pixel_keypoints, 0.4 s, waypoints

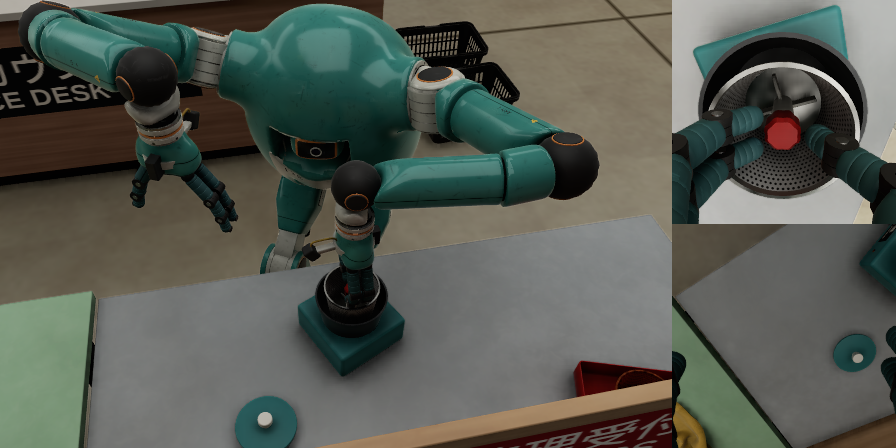R -231 -23 918, 0 67 74, 96 20 -18, 126, tips 0 -75 146, 12 74 147, -12 74 147. L 27 104 1036, -1 68 74, -30 -71 64, 27, tips 0 22 145, 12 -21 147, -12 -21 146. Base. Camera 1696, 0 -67 -74

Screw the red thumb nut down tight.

R331386500 L517522499500584491528597508t500500500i500500500m500500500 B500500500
